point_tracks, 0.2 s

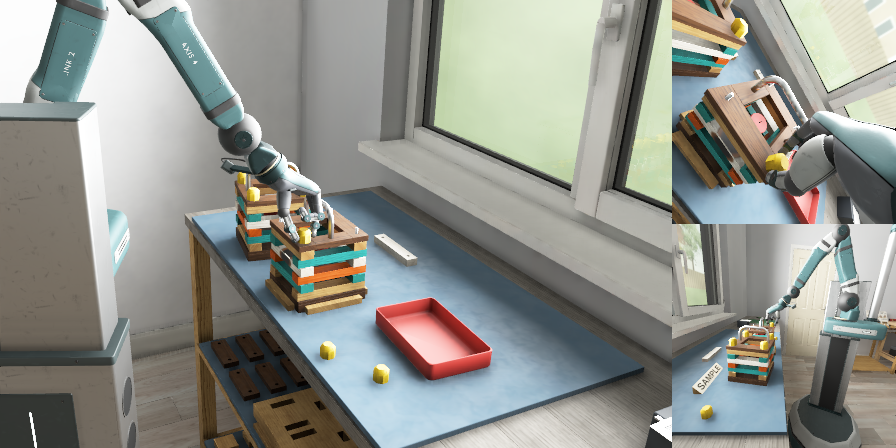R -61 17 1361, 12 97 20, 82 -21 54, 13, tips 15 26 124, 16 65 125, 7 44 73. Base. Camera 714, 3 -92 -38
0: (295.0, 170.4, 1.337)
1: (295.9, 233.8, 1.352)
2: (310.4, 230.0, 1.370)
3: (0.015, 0.026, 0.124)
4: (0.016, 0.065, 0.125)
5: (0.007, 0.044, 0.073)
base: (0.000, 0.000, 0.000)

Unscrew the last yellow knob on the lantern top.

0: (304.2, 173.6, 1.308)
1: (293.8, 232.2, 1.356)
2: (313.7, 230.9, 1.363)
3: (0.015, 0.024, 0.125)
4: (0.014, 0.069, 0.126)
